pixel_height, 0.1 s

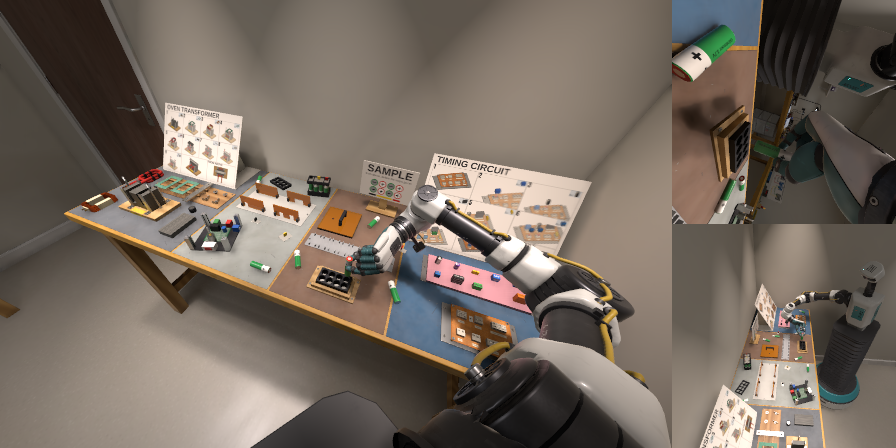R 57 466 362, -89 45 9, -11 -1 -99, 5, tips 15 33 124, 16 61 125, 7 45 62, -10 43 56, -22 42 51. Base. Head -30 38. Camera 567, 3 67 74, 100 -4 0

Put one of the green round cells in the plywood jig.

R350265093500499501495t502516495i503483494m500500500r500499500l500500500 B500500500 E500500
